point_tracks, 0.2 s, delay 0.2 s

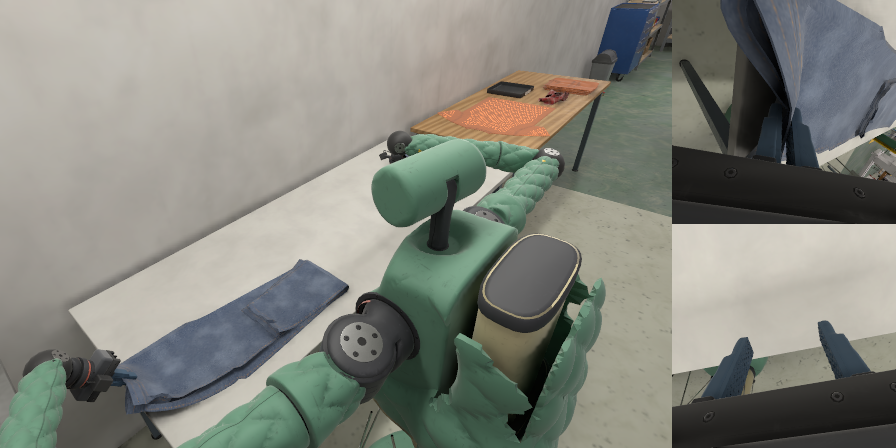R 233 -111 1519, 4 83 56, 67 -44 60, 67. L -538 403 1038, 43 40 81, 50 -85 15, 7. Base. Camera 955, -5 -83 -56
0: (397.4, 165.2, 1.452)
1: (389.4, 198.5, 1.492)
2: (402.5, 189.5, 1.545)
10: (85.2, 373.3, 0.941)
11: (131.4, 373.1, 1.040)
12: (125.4, 382.4, 1.036)
base: (0.000, 0.000, 0.000)

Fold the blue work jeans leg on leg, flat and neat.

0: (397.5, 165.2, 1.452)
1: (389.4, 198.5, 1.492)
2: (402.5, 189.5, 1.545)
10: (97.6, 346.1, 0.942)
11: (138.3, 355.6, 1.037)
12: (131.7, 363.7, 1.031)
